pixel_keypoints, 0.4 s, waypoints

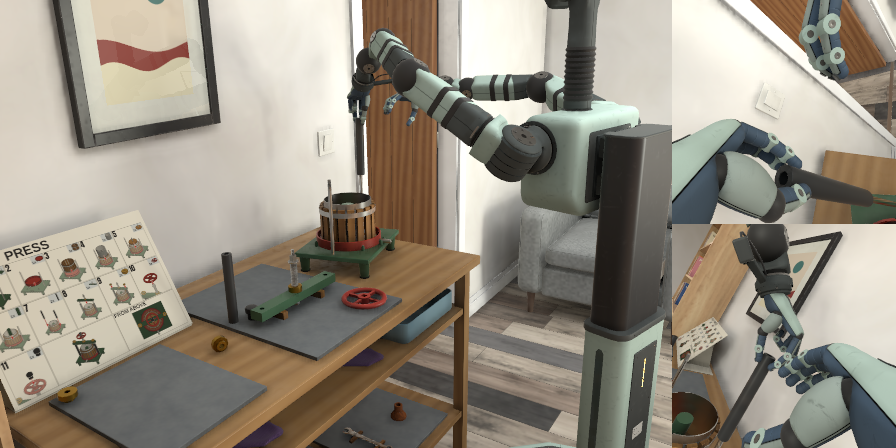R 191 -327 1846, -42 88 -24, -84 -47 -25, 60, tips 12 3 105, 17 75 105, 4 75 106, -10 76 102. L 73 -305 1798, 0 95 30, 29 29 -91, 14, tips 13 -24 104, 20 -49 105, 5 -52 105, -8 -37 47. Base. Camera 643, -5 -95 -30

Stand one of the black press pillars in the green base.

R577290500572348500551328500i500500500m500500500r500500500 L525340517525401521523399513t502483494i499508497m500509496r500500500 B500500500
